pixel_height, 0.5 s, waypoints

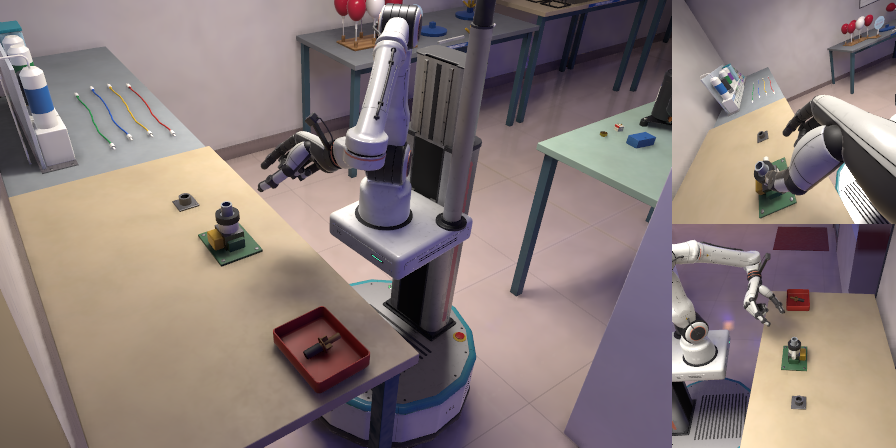R -159 661 1153, -81 59 -4, -4 0 100, 52, tips 21 16 176, 22 116 178, 9 62 105, -14 57 93, -31 56 84. Base. Camera 866, 1 57 82, 100 -1 0

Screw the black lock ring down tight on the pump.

R266175199500500501499t499500500i500500500m500500500r500500501l500500500 B500500500
